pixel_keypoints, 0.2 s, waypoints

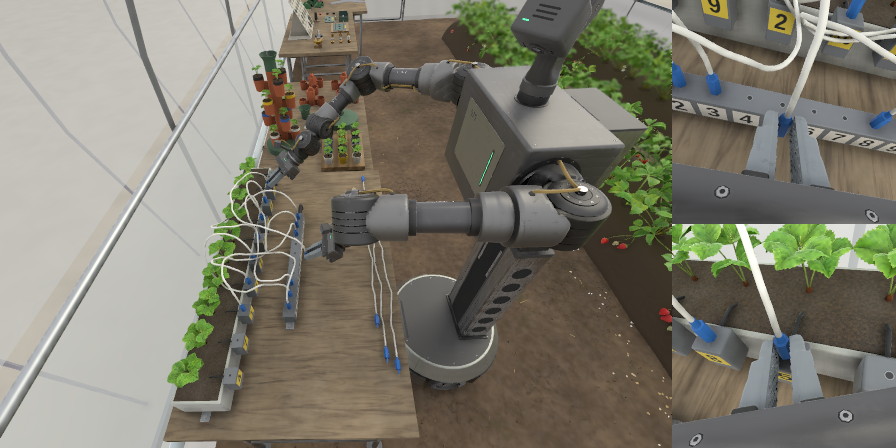R -252 -159 1175, -72 66 23, -42 -67 61, 12. L -87 95 979, -79 41 45, -1 -75 66, 12. Base. Camera 884, -4 -66 -75

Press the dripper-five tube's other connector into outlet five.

R455411516437447523436442517 L501521503471539499471547507 B500500500
